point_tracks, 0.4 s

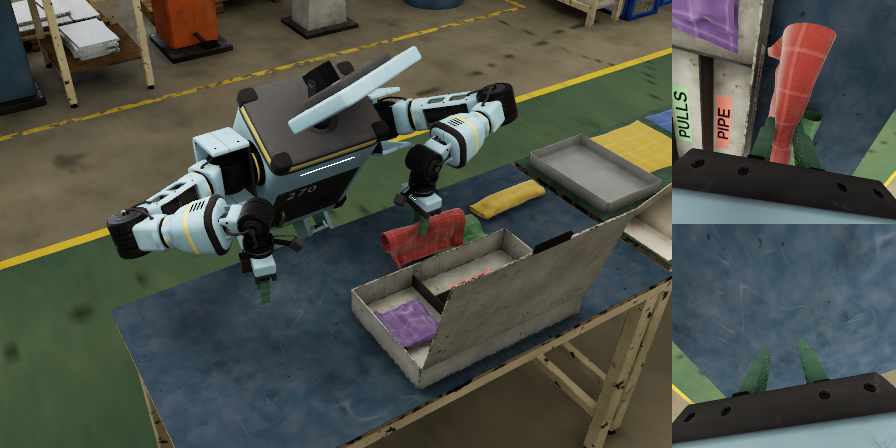R -167 154 1617, 1 80 61, 30 58 -76, 39. L 220 11 1862, 1 79 61, -51 -52 69, 25. Base. Camera 1272, -1 -80 -61
0: (258.5, 249.6, 1.544)
1: (259.8, 281.7, 1.639)
2: (265.3, 298.2, 1.595)
10: (420.8, 189.9, 1.789)
11: (413.2, 222.6, 1.877)
12: (423.1, 231.5, 1.846)
base: (0.000, 0.000, 0.000)

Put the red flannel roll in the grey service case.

0: (258.5, 249.5, 1.544)
1: (259.8, 281.5, 1.639)
2: (265.3, 298.1, 1.595)
10: (439.4, 187.0, 1.810)
11: (432.1, 220.4, 1.895)
12: (440.1, 227.2, 1.871)
